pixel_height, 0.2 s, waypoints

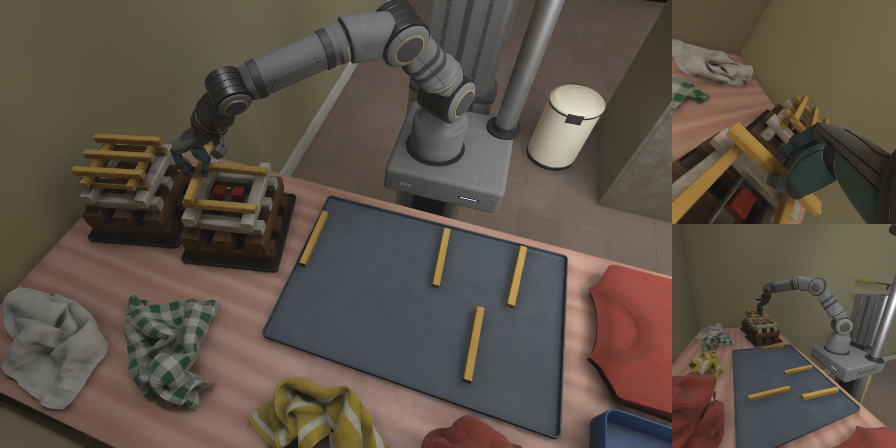R -298 603 593, 0 100 0, -99 0 13, 11, tips 12 27 104, 19 50 105, 3 51 105. Base. Camera 790, -3 80 60, 100 3 0

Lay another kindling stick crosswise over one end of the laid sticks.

R199174177500501500489t503521491i498487494m501493497 B500500500
